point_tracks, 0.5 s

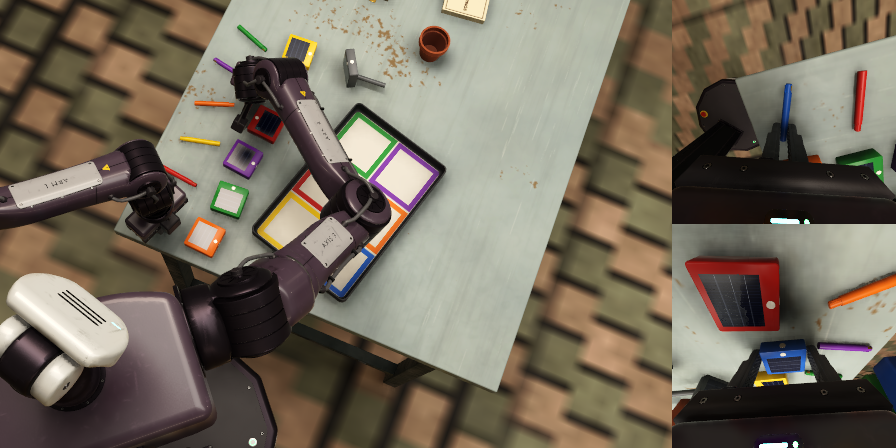R -136 -287 1676, 6 -16 99, -93 -36 0, 66. L -334 1 1580, -10 27 96, 66 -71 27, 10. Camera 1561, 10 -27 -96
0: (259.4, 81.8, 1.558)
1: (288.1, 90.0, 1.676)
2: (248.9, 74.9, 1.677)
10: (154.3, 205.9, 1.465)
11: (166.6, 218.3, 1.584)
12: (155.6, 229.2, 1.576)

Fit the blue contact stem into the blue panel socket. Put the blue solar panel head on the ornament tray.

0: (259.4, 78.4, 1.543)
1: (283.9, 85.3, 1.661)
2: (252.8, 73.5, 1.661)
10: (152.7, 203.3, 1.448)
11: (163.6, 217.7, 1.566)
12: (156.0, 225.1, 1.560)
